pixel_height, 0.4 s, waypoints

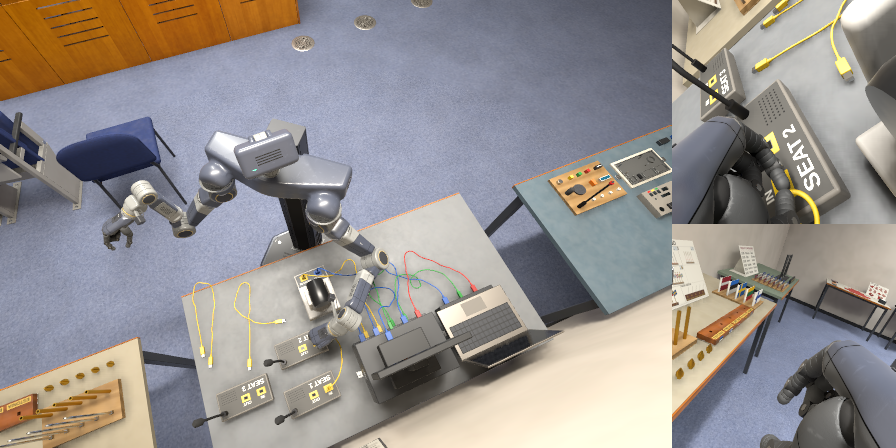R -794 1163 459, -16 88 -44, -87 -34 -35, 18, tips 15 24 124, 15 70 126, 6 44 74, -10 40 66, -21 39 59. L -65 1412 176, 1 100 0, 93 -1 37, 0, tips 18 -39 107, 19 -52 108, 7 -45 63, -10 -43 56, -22 -42 51. Base. Camera 1477, 0 90 43, 100 0 0

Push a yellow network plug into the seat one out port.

R119245313499500500501t500500500i500500500m500500500r500500500l500500500 L331329058501500500501t501490495i502509495m500500500r500500500l501501501 B500500500
